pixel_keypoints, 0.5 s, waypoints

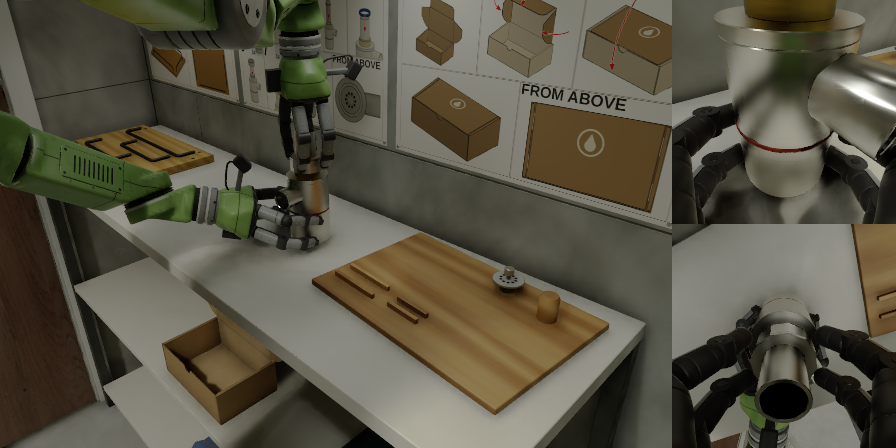R -45 -106 845, 3 89 45, 34 41 -85, 46, tips 19 -31 147, 18 31 147, -18 32 146, -18 -31 146. L -44 -6 895, 95 13 26, 18 44 -88, 56, tips 18 37 146, 18 -35 146, -18 -36 146, -18 38 146. Base. Camera 426, -3 -89 -45

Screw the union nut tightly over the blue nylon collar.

R464280501450396475488398529i500500500m500500500r500501500 L399477500474505508470481493t500469491i501547478m501547479r501453483 B500500500
